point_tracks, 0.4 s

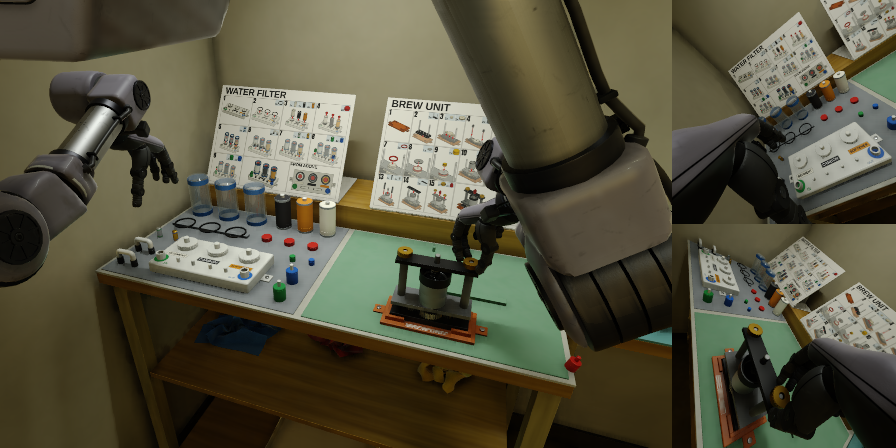R 243 65 766, 1 89 46, -36 -42 83, 31, tips 15 24 124, 23 70 125, 5 70 126, -11 40 65, -27 37 59. L -356 -69 839, -1 88 47, -18 46 -87, 96, tips 15 12 123, 26 -105 124, 5 -106 125, -16 -106 122, -40 -102 103. Base. Camera 569, 1 -88 -47
0: (480.6, 197.9, 0.711)
1: (480.0, 266.6, 0.745)
2: (462.1, 252.5, 0.787)
3: (0.015, 0.024, 0.124)
4: (0.023, 0.070, 0.125)
5: (0.005, 0.070, 0.126)
6: (-0.011, 0.040, 0.065)
7: (-0.027, 0.037, 0.059)
10: (140.9, 127.0, 0.783)
11: (136.2, 199.7, 0.789)
12: (168.6, 176.8, 0.890)
13: (0.015, 0.012, 0.123)
14: (0.026, -0.105, 0.124)
15: (0.005, -0.106, 0.125)
16: (-0.016, -0.106, 0.122)
17: (-0.040, -0.102, 0.103)
base: (0.000, 0.000, 0.000)

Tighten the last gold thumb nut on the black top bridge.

0: (482.4, 197.1, 0.709)
1: (486.0, 260.8, 0.758)
2: (456.9, 255.7, 0.773)
4: (0.022, 0.070, 0.125)
5: (0.005, 0.069, 0.126)
6: (-0.011, 0.040, 0.066)
10: (140.8, 127.0, 0.783)
11: (136.1, 199.7, 0.789)
12: (168.5, 176.7, 0.890)
